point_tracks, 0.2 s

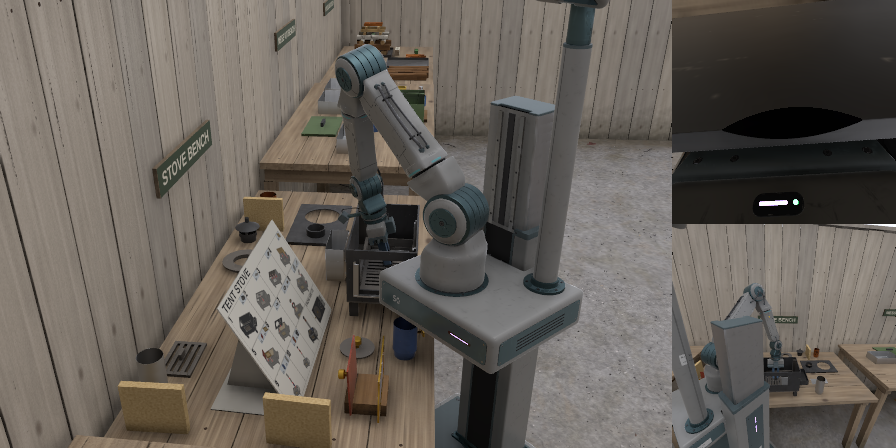R 141 94 1782, 28 88 38, 13 -43 89, 18. Base. Camera 1625, -2 -90 -43
0: (374.9, 218.7, 1.737)
1: (385.6, 260.3, 1.766)
2: (386.4, 253.8, 1.799)
base: (0.000, 0.000, 0.000)

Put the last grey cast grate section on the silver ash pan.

0: (373.8, 208.7, 1.723)
1: (384.7, 250.7, 1.752)
2: (385.6, 244.4, 1.786)
